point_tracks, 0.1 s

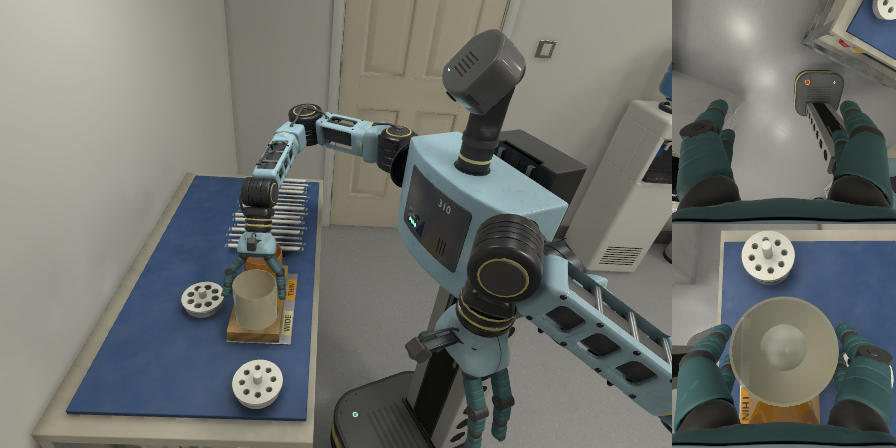R -182 149 929, -6 100 5, -100 -6 -5, 107, tips 19 -62 131, 19 62 131, -19 61 132, -19 -61 132. L 152 211 534, -7 81 58, -39 -56 73, 112, tips 19 66 131, 19 -66 131, -19 -66 131, -19 66 131. Base. Camera 795, 7 -81 -58
0: (256.8, 236.3, 0.923)
1: (282.6, 290.9, 0.932)
2: (225.4, 288.1, 0.926)
3: (0.019, -0.062, 0.131)
4: (0.019, 0.062, 0.131)
5: (-0.019, 0.061, 0.132)
6: (-0.019, -0.061, 0.132)
10: (477.6, 324.6, 0.464)
11: (425.0, 346.8, 0.583)
12: (486.1, 434.2, 0.486)
13: (0.019, 0.066, 0.131)
14: (0.019, -0.066, 0.131)
15: (-0.019, -0.066, 0.131)
16: (-0.019, 0.066, 0.131)
base: (0.000, 0.000, 0.000)

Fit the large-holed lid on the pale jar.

0: (256.7, 235.8, 0.922)
1: (283.5, 290.5, 0.931)
2: (224.4, 287.6, 0.925)
3: (0.019, -0.065, 0.131)
4: (0.019, 0.065, 0.131)
5: (-0.019, 0.064, 0.131)
6: (-0.019, -0.065, 0.132)
10: (477.5, 324.7, 0.464)
11: (424.9, 346.9, 0.582)
12: (486.0, 434.3, 0.486)
